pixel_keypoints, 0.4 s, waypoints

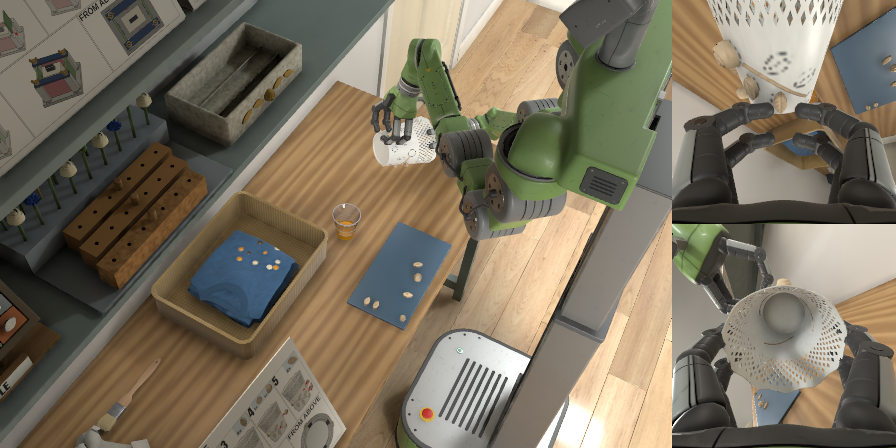R 227 -226 2028, -89 23 -40, -41 -3 91, 112, tips 18 -64 147, 18 64 147, -18 64 147, -18 -62 147. L 126 -226 1936, -33 68 65, 40 73 -56, 20, tips 19 18 131, 18 -18 131, -18 -18 131, -18 18 131. Base. Camera 1606, 3 -62 -78

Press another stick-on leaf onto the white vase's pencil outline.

R619362500594372504571376497t499527503i501459501m501457501r501537501 L564309500549370501544358499i500500500m500500500r500500499 B500501500
